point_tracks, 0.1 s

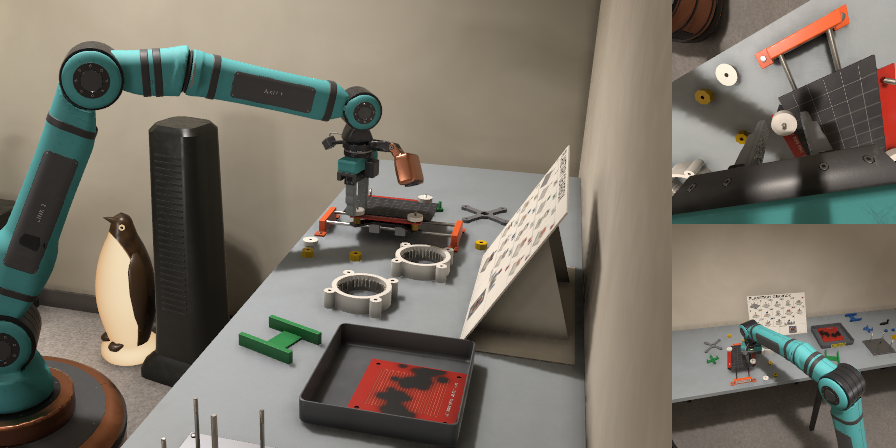R 47 -39 1828, -2 94 35, 46 -31 83, 46. Base. Camera 687, 2 -94 -35
0: (357.2, 154.0, 1.785)
1: (349.3, 210.0, 1.800)
2: (362.1, 201.6, 1.855)
base: (0.000, 0.000, 0.000)

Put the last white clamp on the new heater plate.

0: (354.0, 144.7, 1.776)
1: (346.1, 201.1, 1.790)
2: (359.1, 192.8, 1.845)
